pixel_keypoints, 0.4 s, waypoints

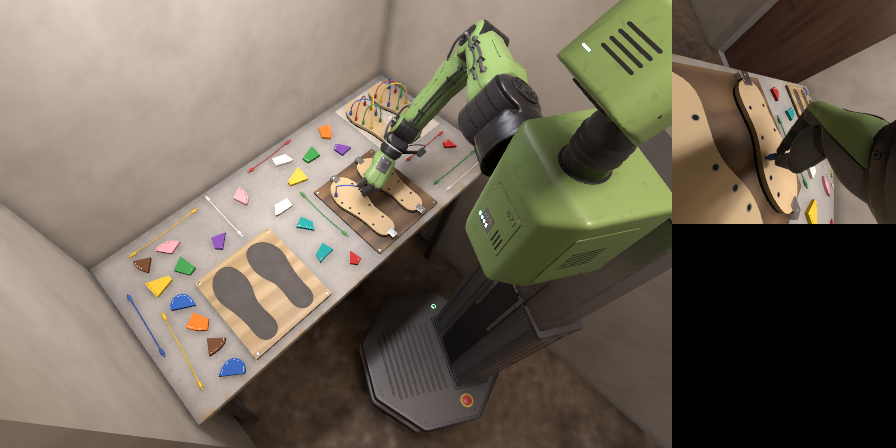R 87 -98 1258, -44 41 80, -33 76 -57, 0, tips 14 37 125, 17 51 126, 7 44 66, -10 42 59. Base. Camera 1105, 1 -49 -87

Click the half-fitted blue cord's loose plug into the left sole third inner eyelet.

R540417493530444502525454500t502509497i501490497m500500500r500500500 B500500500
